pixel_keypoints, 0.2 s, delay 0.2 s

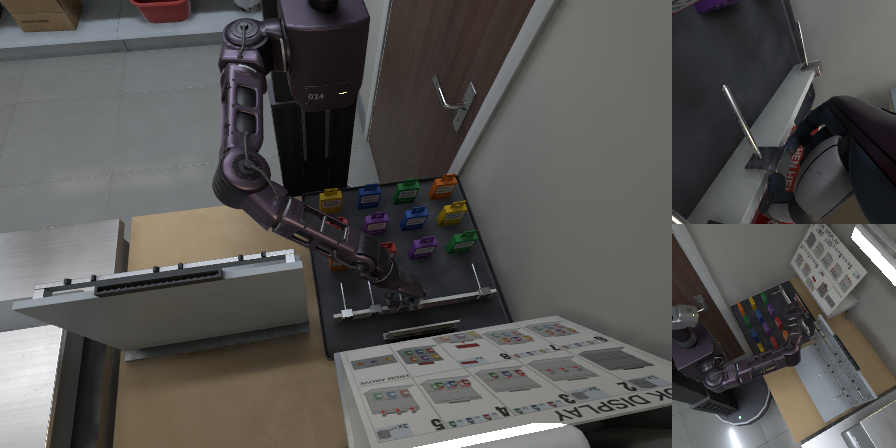R 153 183 852, 5 84 54, 98 -13 11, 11, tips 14 22 91, 14 55 92, 6 37 54, -8 33 49, -18 33 45. Base. Camera 1768, 4 -46 -89

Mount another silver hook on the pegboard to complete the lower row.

R573539440566607445575605444t500505498i501494498m500501498r500501498l500501499 B500500500
